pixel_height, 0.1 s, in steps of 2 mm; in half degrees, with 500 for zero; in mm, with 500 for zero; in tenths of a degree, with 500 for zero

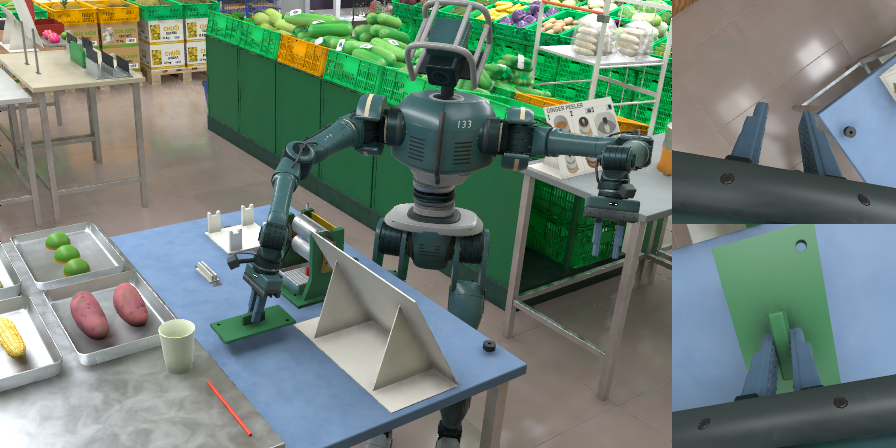R -172 940 1580, -23 96 -14, -54 -1 84, 14. L 621 698 1487, -11 90 -41, -97 1 26, 31. Base. Camera 1861, 1 40 92, 100 -3 0

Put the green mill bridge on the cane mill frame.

R252314462500500500487 L604250583500500500500 B489485486
